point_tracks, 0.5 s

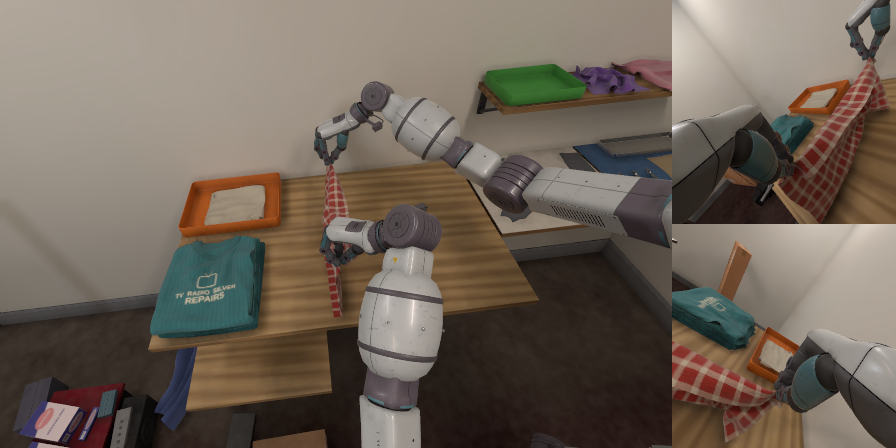R -27 -213 1133, -16 68 72, -99 -10 -12, 0, tips 19 47 153, 30 59 154, 7 60 154. L 10 78 842, -17 61 78, 88 45 -16, 0, tips 22 -48 154, 31 -64 155, 4 -57 152. Base. Camera 1660, -6 -71 -71
0: (332.4, 125.7, 1.047)
1: (329.8, 158.4, 1.134)
2: (323.8, 157.7, 1.132)
3: (0.019, 0.047, 0.153)
4: (0.030, 0.059, 0.154)
5: (0.007, 0.060, 0.154)
10: (349.3, 225.6, 0.749)
11: (342.9, 257.1, 0.841)
12: (335.7, 253.2, 0.844)
13: (0.022, -0.048, 0.154)
14: (0.031, -0.064, 0.155)
15: (0.004, -0.057, 0.152)
base: (0.000, 0.000, 0.000)

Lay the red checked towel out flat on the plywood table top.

0: (342.5, 133.5, 1.066)
1: (339.7, 165.2, 1.153)
2: (333.7, 164.6, 1.151)
3: (0.026, 0.085, 0.135)
4: (0.028, 0.035, 0.141)
5: (0.007, 0.048, 0.147)
10: (363.4, 233.9, 0.769)
11: (356.0, 264.0, 0.860)
12: (348.9, 260.3, 0.863)
13: (0.026, -0.089, 0.134)
14: (0.028, -0.035, 0.141)
15: (0.007, -0.050, 0.147)
